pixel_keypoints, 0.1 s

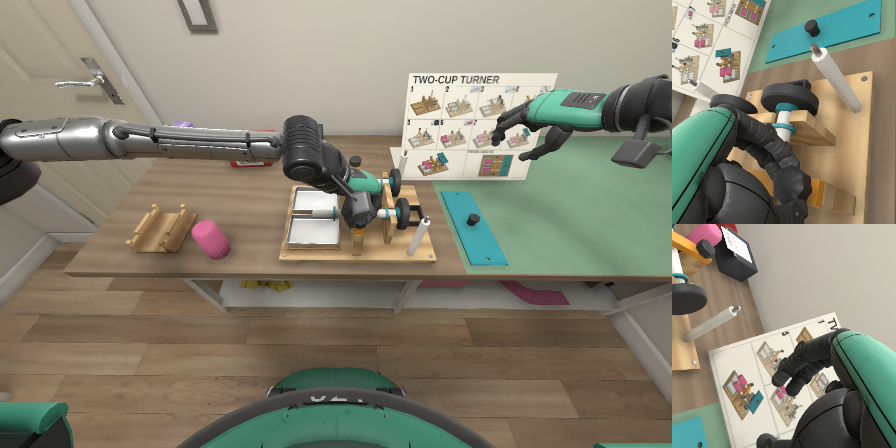R 353 -154 447, 6 25 97, -69 -69 22, 41, tips 15 19 124, 24 75 126, 6 75 126, -10 40 66, -22 39 60. L 49 -11 469, -1 63 78, -82 45 -37, 22, tips 15 -28 124, 24 -65 126, 6 -65 125, -10 -40 60, -21 -40 55. Base. Head 0 46. Camera 496, 0 -62 -78

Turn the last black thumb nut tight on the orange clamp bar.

R731312498687395500662371497t500500500i500499499m500500500l500500500 L528421500515493511528488487t503471489i497520493m500511495r500499498l500500499 B500500500
